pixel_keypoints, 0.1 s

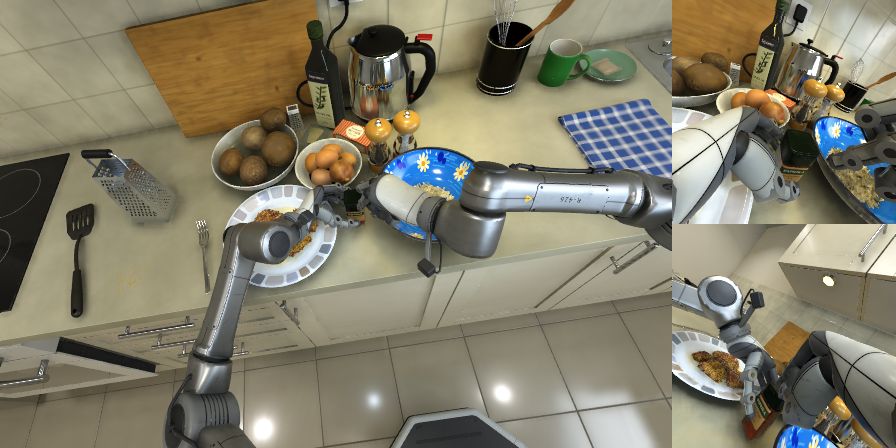R 55 -36 699, -37 8 92, -70 -68 -22, 0, tips 23 48 87, 19 52 135, 7 47 80, -11 43 72. L 36 -35 785, 87 14 48, 18 81 -56, 57, tips 13 -14 134, 25 -87 135, 6 -88 135, -11 -88 131. Camera 708, -13 -50 -86

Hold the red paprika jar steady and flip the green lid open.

R552466525527483522519470520t500500500i500500500m500500500r500500500 L469464504519494506513459501t500498500i500502500m500502500r500502500
